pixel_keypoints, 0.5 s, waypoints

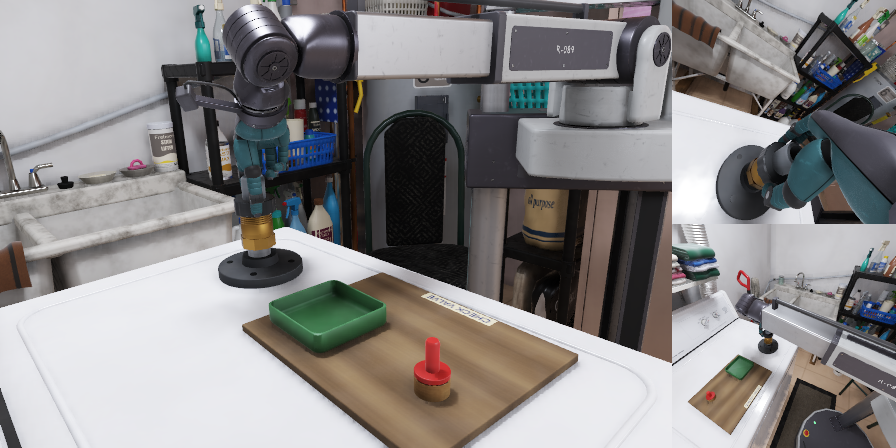R -116 -35 710, 3 95 30, -22 -28 93, 54, tips 15 10 123, 24 79 123, 7 79 123, -8 31 78, -18 32 70. Camera 287, -4 -95 -30

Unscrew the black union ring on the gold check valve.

R410334498433465524405459473t501521496i498488499m500491497r500498493l503499493
